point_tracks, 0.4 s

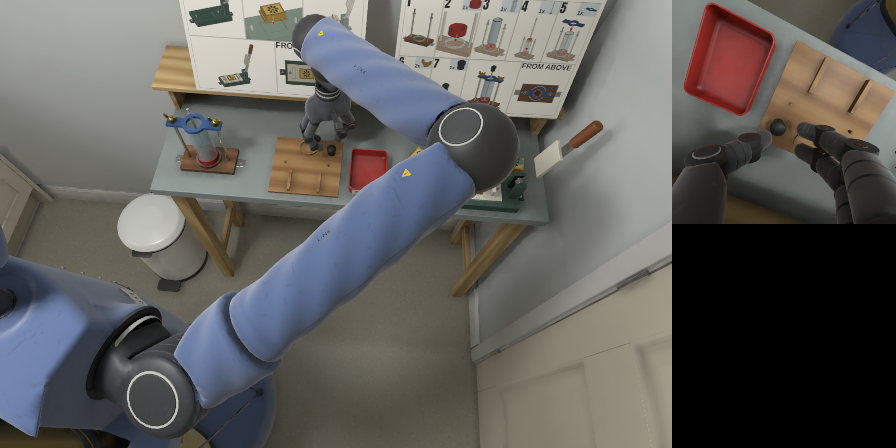R -22 -227 1179, -2 43 90, -96 25 -14, 30, tips 0 -27 177, 15 26 178, -15 25 178. Base. Camera 1856, 1 -44 -90
0: (327.0, 107.9, 1.071)
1: (335.9, 135.9, 1.182)
2: (317.9, 140.0, 1.175)
3: (0.000, -0.027, 0.177)
4: (0.015, 0.026, 0.178)
5: (-0.015, 0.025, 0.178)
base: (0.000, 0.000, 0.000)

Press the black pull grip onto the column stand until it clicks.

0: (331.7, 109.5, 1.079)
1: (340.4, 137.2, 1.190)
2: (322.5, 140.8, 1.184)
5: (-0.015, 0.026, 0.178)
